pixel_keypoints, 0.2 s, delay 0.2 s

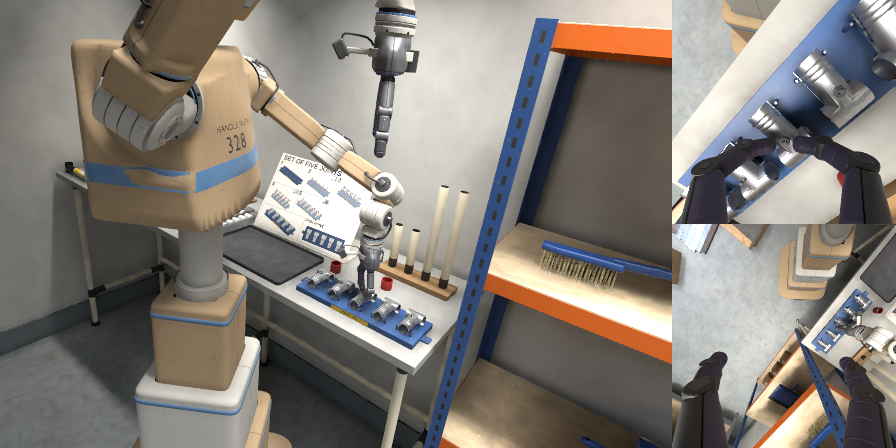R 68 -137 674, -11 91 39, 6 -39 92, 126, tips 0 -74 146, 0 74 147. L 75 192 1166, -12 91 39, -17 -40 90, 16, tips 0 17 130, 0 -16 130. Base. Camera 670, 10 -92 -39

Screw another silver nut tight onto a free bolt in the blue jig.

R553250500543385500540358500 L532546500524598499530608502t500500500i500500500 B500500500
